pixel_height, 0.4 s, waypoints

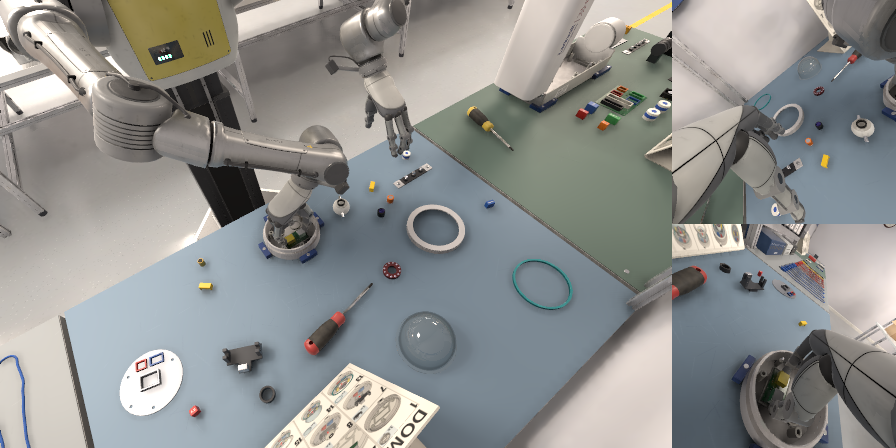R -132 679 462, 1 100 -1, -82 0 -57, 29, tips 13 18 134, 15 77 135, 7 48 67, -11 47 60. L 89 561 670, 0 100 0, -57 0 82, 104, tips 9 10 133, 25 -112 135, 7 -113 135, -11 -113 131. Base. Camera 705, -3 81 59, 100 4 0

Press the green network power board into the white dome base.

R294234025500500500502t500498500i500501500m500500500r500500500 L380136144 B500500500
